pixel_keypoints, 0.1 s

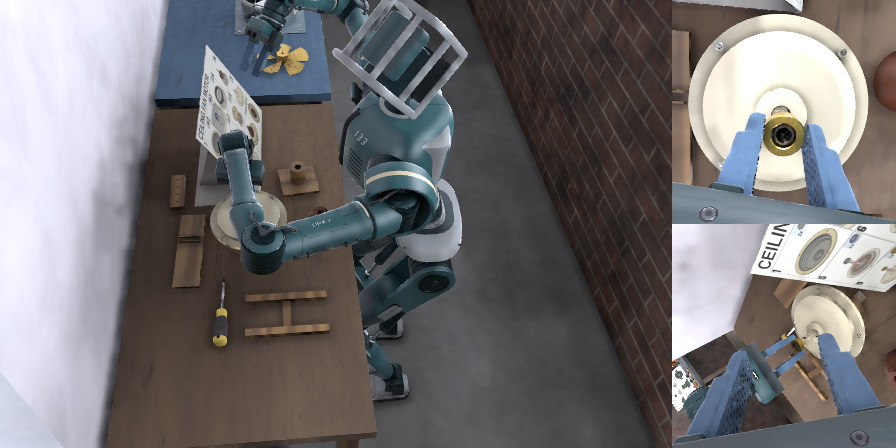R -222 -402 1614, -42 89 16, 39 2 92, 50. L -234 -84 1602, -1 45 89, 100 8 -3, 29. Base. Camera 1371, 3 -64 -76

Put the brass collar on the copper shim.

R433203500 L403414503413452503406452502 B500500500
